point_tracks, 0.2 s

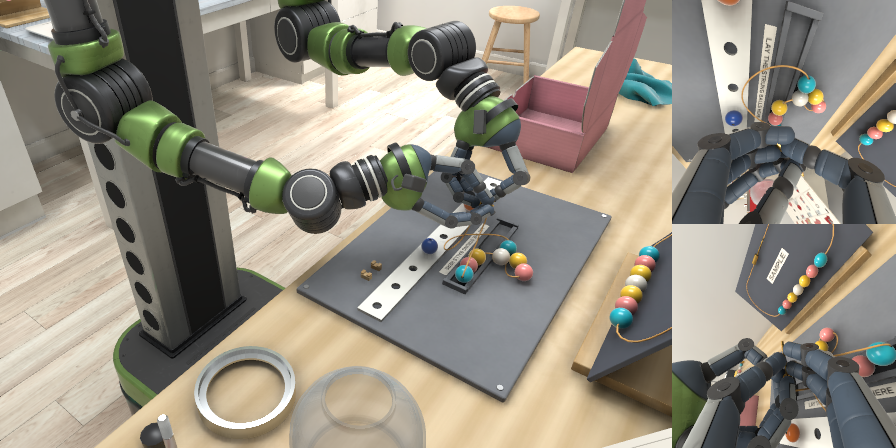R 203 -29 756, 95 30 7, -31 95 7, 0, tips 0 -6 145, 12 8 147, -12 8 147. L 211 -25 783, -2 99 10, 86 7 -50, 0, tips 0 6 128, 12 1 128, -12 -10 133. Base. Camera 523, 0 -81 -59
0: (399.7, 175.0, 0.747)
1: (483.8, 194.9, 0.755)
2: (479.0, 208.7, 0.756)
3: (0.000, -0.006, 0.145)
4: (0.012, 0.008, 0.147)
5: (-0.012, 0.008, 0.147)
10: (486.0, 120.6, 0.770)
11: (489.2, 205.8, 0.778)
12: (475.3, 205.1, 0.788)
13: (0.000, 0.006, 0.128)
14: (0.012, 0.001, 0.128)
15: (-0.012, -0.010, 0.133)
base: (0.000, 0.000, 0.000)

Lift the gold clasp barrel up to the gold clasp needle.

0: (399.1, 175.3, 0.748)
1: (482.9, 195.3, 0.756)
2: (478.1, 209.1, 0.758)
3: (0.000, 0.007, 0.139)
4: (0.012, -0.003, 0.143)
5: (-0.012, -0.003, 0.142)
10: (486.7, 119.8, 0.768)
11: (490.1, 205.3, 0.775)
12: (476.1, 204.6, 0.785)
13: (0.000, -0.002, 0.123)
14: (0.012, 0.005, 0.126)
15: (-0.012, 0.004, 0.123)
